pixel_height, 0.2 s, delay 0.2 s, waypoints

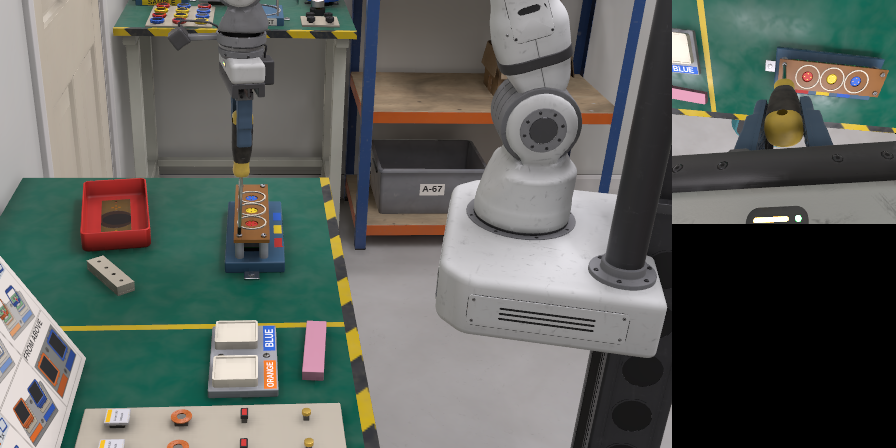R -122 464 1205, -1 100 0, -27 0 96, 31. Base. Camera 691, 2 45 89, 100 -4 0

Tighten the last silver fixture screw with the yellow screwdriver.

R240129233500431500469 B500500500
